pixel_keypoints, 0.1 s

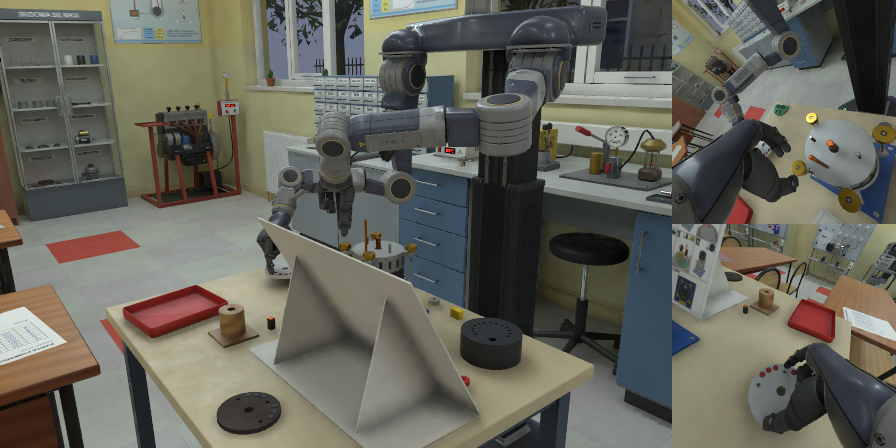R -132 103 1431, 31 95 -1, -70 22 -68, 54, tips 15 1 125, 16 93 126, 7 45 63, -10 43 56, -22 41 51. L 18 5 1195, 3 96 27, 0 27 -96, 34, tips 15 -22 125, 23 -71 125, 7 -72 125, -10 -40 66, -22 -39 60. Base. Camera 1360, -3 -96 -28

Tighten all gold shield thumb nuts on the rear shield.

R434492500457553496439562504t501527499i501472499m500500500r500499501l500500500 L506397490510484493506476488t500500500i500500500m500500500r500500500l500500499
